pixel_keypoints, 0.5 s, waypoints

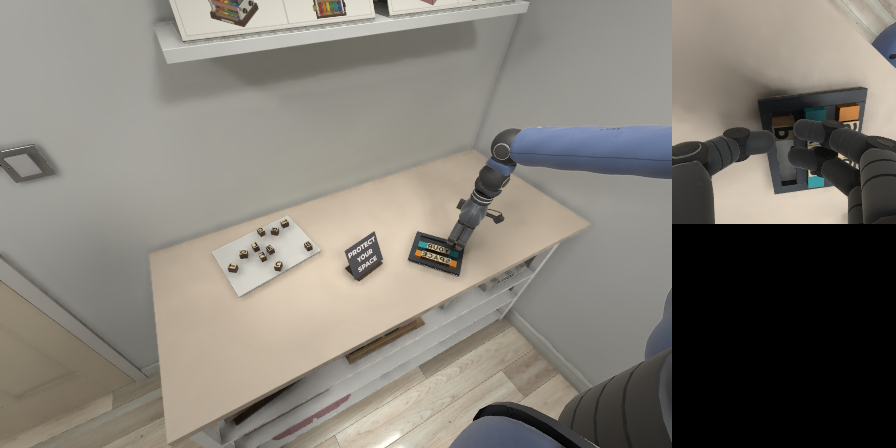R 404 55 1024, -13 71 69, -53 53 -66, 15, tips 0 -21 159, 15 19 161, -15 15 159. Camera 808, 0 -71 -70

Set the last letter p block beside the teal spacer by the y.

R634487507619523502617527511t500504498i500495498m500500500
